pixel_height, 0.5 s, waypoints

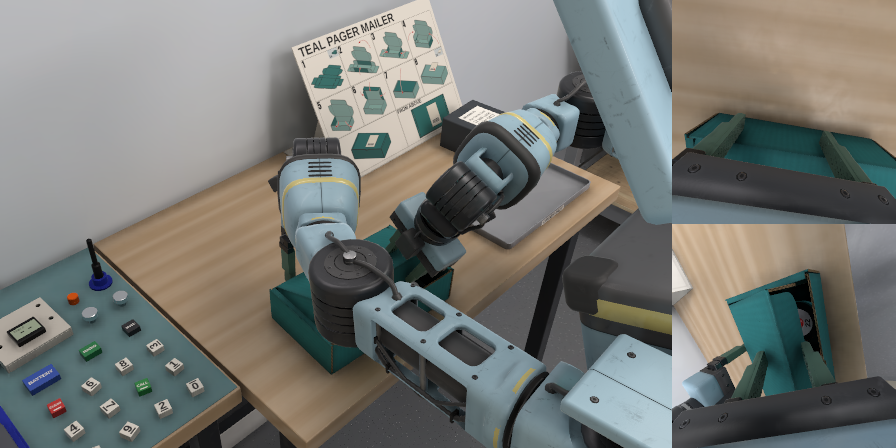R 110 713 811, -28 88 37, 54 47 -70, 46. L -28 771 870, -1 100 -1, 80 1 60, 100. Base. Camera 824, 0 62 79, 100 -1 0

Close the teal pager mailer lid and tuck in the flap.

R403267099500500500503 L316263053500500500501
